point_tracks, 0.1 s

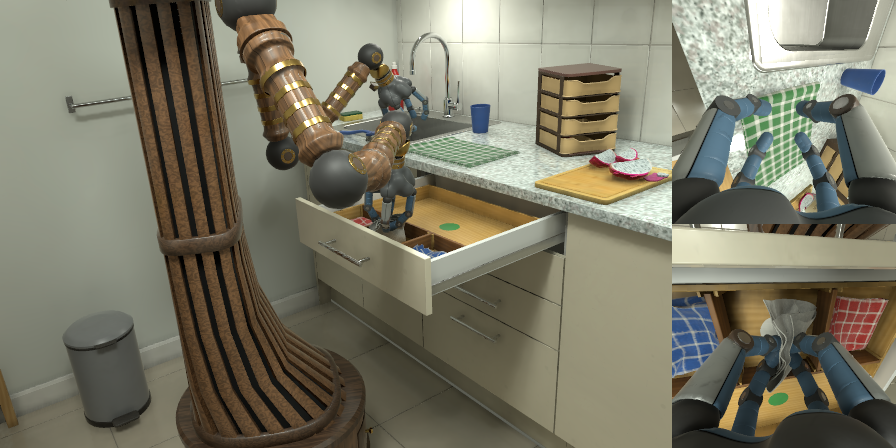R 139 1 1578, -3 85 52, 22 -50 84, 8, tips 0 -15 176, 11 2 175, 1 12 175, -11 -4 175. L 266 -358 2006, 55 62 56, 9 -71 70, 55, tips 0 37 179, 37 0 179, 0 -38 179, -38 0 179. Base. Camera 1413, -8 -93 -35
0: (389.7, 184.2, 1.515)
1: (385.4, 226.0, 1.566)
2: (386.9, 220.9, 1.590)
3: (0.000, -0.015, 0.176)
4: (0.011, 0.002, 0.175)
5: (0.001, 0.012, 0.175)
6: (-0.011, -0.004, 0.175)
10: (394.7, 93.5, 1.939)
11: (411.8, 113.2, 2.033)
12: (412.0, 125.8, 1.980)
13: (0.000, 0.037, 0.179)
14: (0.037, 0.000, 0.179)
15: (0.000, -0.038, 0.179)
16: (-0.038, 0.000, 0.179)
base: (0.000, 0.000, 0.000)

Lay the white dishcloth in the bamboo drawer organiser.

0: (392.3, 187.5, 1.511)
1: (388.5, 228.9, 1.563)
2: (389.5, 225.2, 1.580)
3: (0.000, -0.006, 0.171)
4: (-0.001, 0.000, 0.168)
5: (0.000, -0.001, 0.168)
6: (0.001, 0.000, 0.168)
10: (394.8, 93.5, 1.940)
11: (411.9, 113.2, 2.033)
12: (412.0, 125.8, 1.980)
14: (0.038, 0.000, 0.179)
